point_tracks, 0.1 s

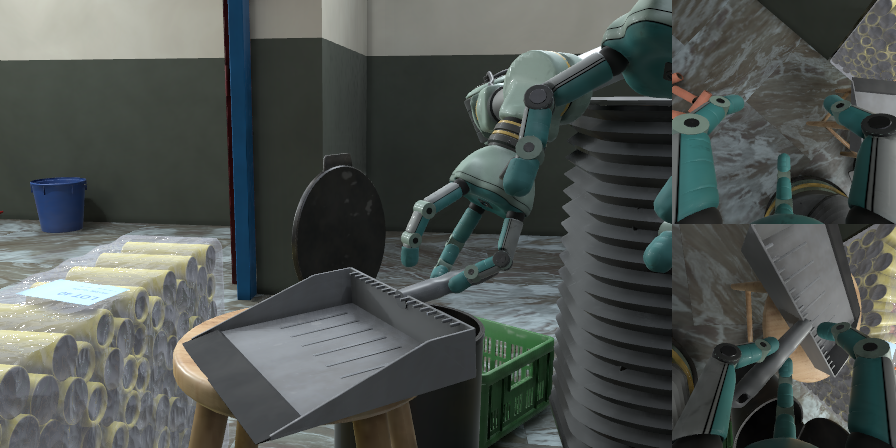R 120 55 734, -49 87 -6, -75 -38 54, 42, tips 0 -15 146, 43 25 147, -18 13 149. L 164 -9 392, -44 89 -12, -82 -35 45, 99, tips 0 58 147, 50 -29 147, -50 -29 147. Camera 722, 0 -98 -19
0: (496.8, 178.2, 0.741)
1: (469.1, 285.9, 0.717)
2: (421.5, 261.8, 0.751)
3: (0.000, -0.015, 0.146)
4: (0.043, 0.025, 0.147)
5: (-0.018, 0.013, 0.149)
10: (694.6, 31.0, 0.406)
11: (519.0, 174.2, 0.419)
12: (726.7, 244.8, 0.365)
13: (0.000, 0.058, 0.147)
14: (0.050, -0.029, 0.147)
15: (-0.050, -0.029, 0.147)

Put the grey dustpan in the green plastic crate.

0: (495.7, 140.1, 0.731)
1: (462.7, 245.6, 0.712)
2: (425.8, 228.6, 0.737)
3: (0.000, -0.008, 0.143)
4: (0.044, 0.025, 0.147)
5: (-0.007, 0.004, 0.144)
10: (694.8, 30.9, 0.406)
11: (518.8, 173.9, 0.419)
12: (727.4, 244.9, 0.365)
14: (0.051, -0.029, 0.147)
